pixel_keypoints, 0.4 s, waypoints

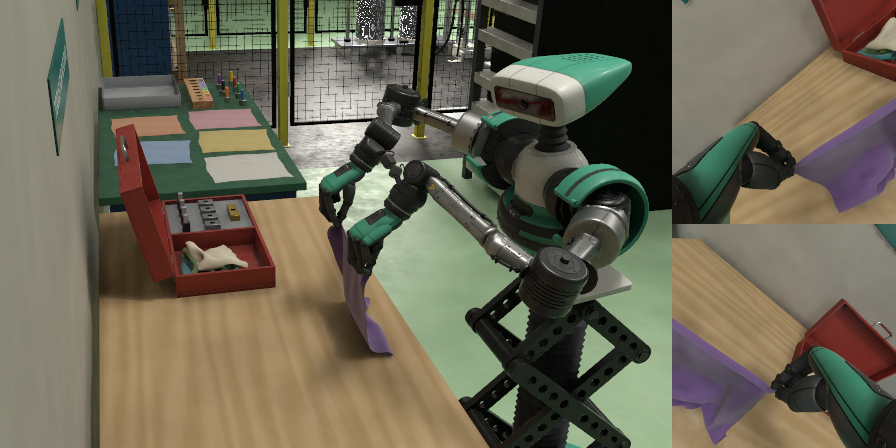R 2 -6 1809, -2 91 42, -97 9 -25, 0, tips 15 44 124, 26 50 126, 5 45 123, -10 43 56, -22 42 51. L 59 90 1605, -1 91 41, 97 -9 24, 0, tips 16 -41 125, 24 -51 126, 6 -47 123, -10 -43 56, -22 -42 51. Base. Camera 951, 2 -91 -41

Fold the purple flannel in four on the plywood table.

R485442503488514502480515502t505531483i493484492m500490493r500500500l500500500 L512507502515586502505589502t503467484i495517492m498510494r500500500l500500500 B500500500
